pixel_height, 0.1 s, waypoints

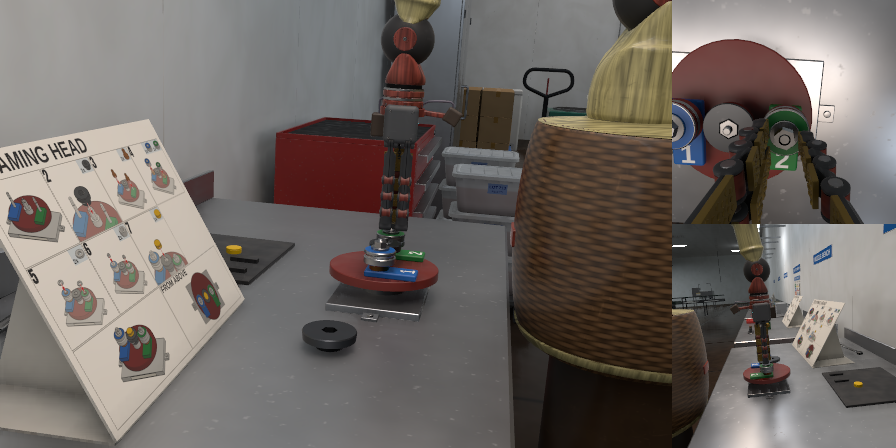R 108 253 1143, -1 100 0, 11 0 99, 26. Camera 373, 1 23 97, 100 -5 0

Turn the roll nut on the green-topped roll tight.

R393214120501440500500
